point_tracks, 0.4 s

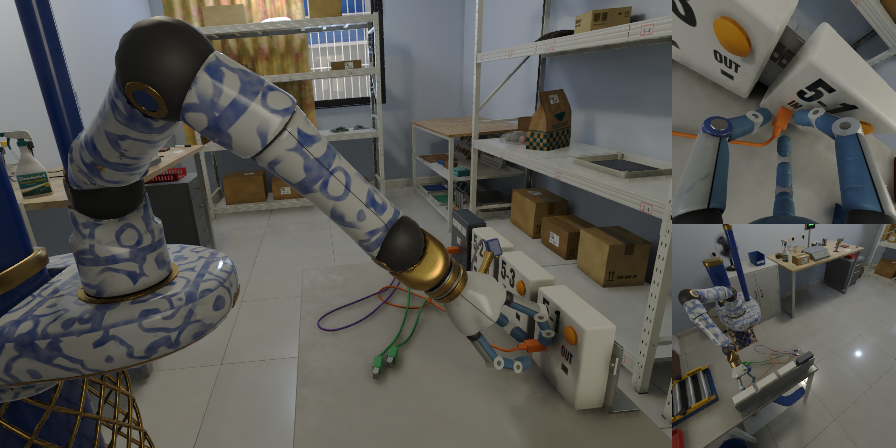R 275 171 585, 79 58 20, 7 24 -97, 33, tips 0 -25 147, 19 12 145, -22 13 147. Base. Camera 1224, -8 -94 -32
0: (466.5, 296.6, 0.561)
1: (517.5, 333.2, 0.611)
2: (536.9, 352.4, 0.560)
3: (0.000, -0.025, 0.147)
4: (0.019, 0.012, 0.145)
5: (-0.022, 0.013, 0.147)
base: (0.000, 0.000, 0.000)

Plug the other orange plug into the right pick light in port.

0: (460.0, 274.2, 0.559)
1: (510.8, 316.2, 0.608)
2: (529.2, 338.4, 0.548)
4: (0.033, 0.014, 0.149)
